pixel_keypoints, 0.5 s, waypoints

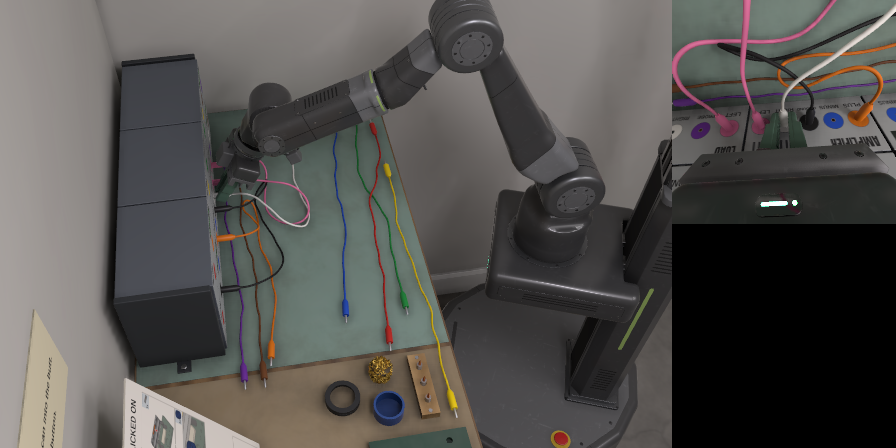R -222 -62 1462, -48 63 62, 16 75 -64, 11. Base. Camera 1130, -1 -64 -77

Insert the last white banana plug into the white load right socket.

R411388500386439502387463498
